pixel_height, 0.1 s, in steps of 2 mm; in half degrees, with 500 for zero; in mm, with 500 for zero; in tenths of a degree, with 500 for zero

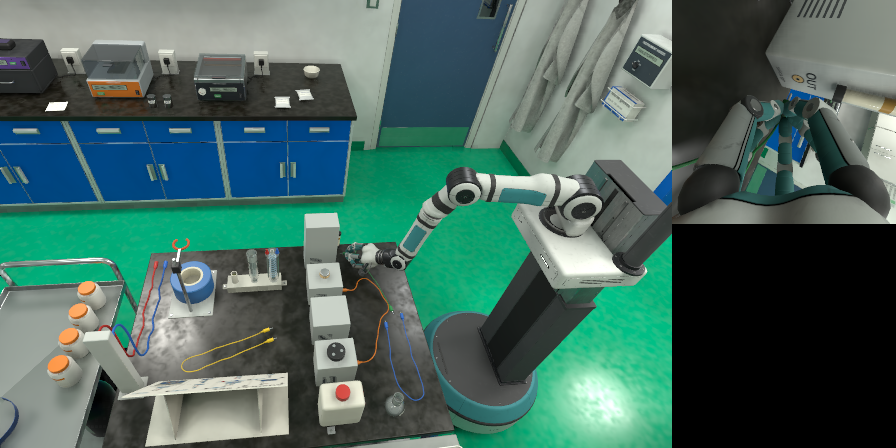R 153 1282 1099, -75 47 46, 15 -56 82, 9, tips 0 -12 146, 9 -3 145, 7 9 146, -6 11 146, -11 -5 145. Base. Camera 1330, 5 71 70, 100 -8 0

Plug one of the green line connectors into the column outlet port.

R347253024500499499491t500503498i497502498m497497498r502494497l503504498 B500500500
